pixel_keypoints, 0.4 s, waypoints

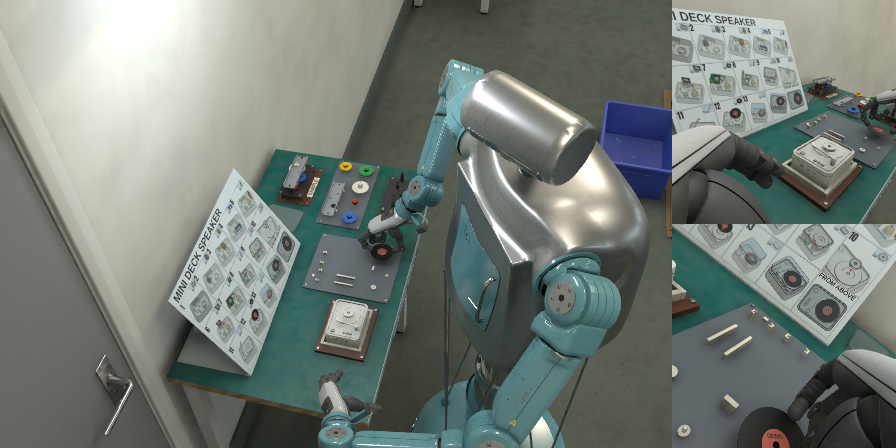R 122 73 1979, 3 78 62, -98 -8 15, 32, tips 15 14 111, 16 79 111, 7 44 66. L 45 356 1591, 57 3 82, 70 50 -50, 96, tips 15 12 123, 21 -106 124, 4 -106 125. Base. Camera 2367, -6 -66 -75

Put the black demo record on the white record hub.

R525538430531595434516583440t501502500i500499500m500500500 L488762500 B500500500
